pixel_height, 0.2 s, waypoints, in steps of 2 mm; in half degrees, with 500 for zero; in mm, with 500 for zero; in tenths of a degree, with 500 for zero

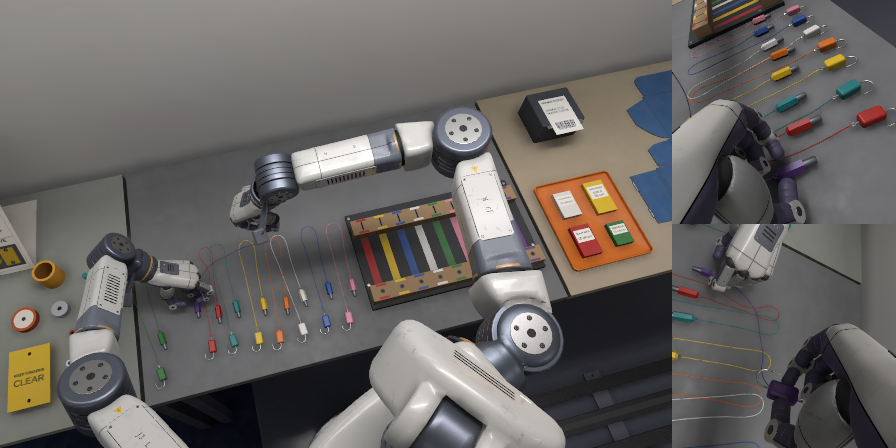R -150 968 479, 27 96 2, -95 26 17, 4, tips 18 33 106, 18 60 108, 6 44 66, -10 42 58, -21 41 53. L -321 1118 363, 10 95 -29, -96 2 -27, 10, tips 18 -29 106, 18 -65 108, 6 -44 74, -10 -40 66, -22 -39 60. Base. Camera 1936, 0 89 45, 100 0 0

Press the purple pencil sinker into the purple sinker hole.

R263228484500500500497t500502499i500496498m500500500r500500500l500500500 L195306402500499499501t500500500i500500500m500500500r500500500l500501500 B500500500
